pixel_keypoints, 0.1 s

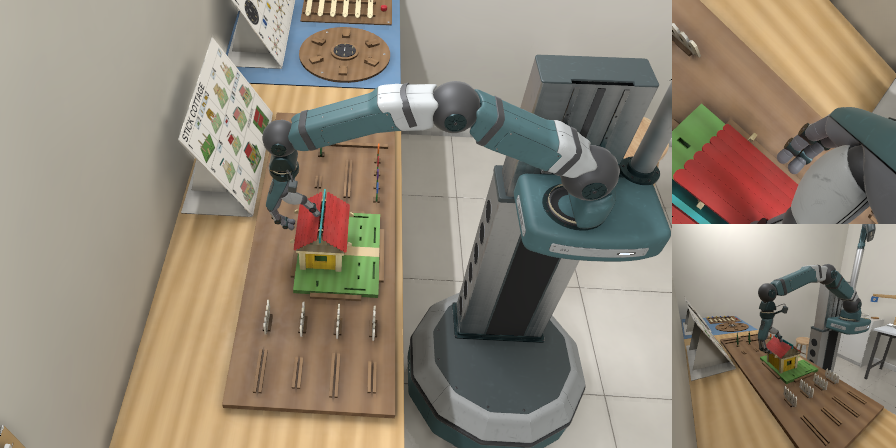R -78 -13 1464, 61 54 58, -79 35 50, 61, tips 15 9 124, 21 85 125, 4 85 125. Base. Camera 1258, 1 -65 -76

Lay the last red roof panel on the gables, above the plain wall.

R429444497479478496450498499t500500500i500501500m500500500 B500500500
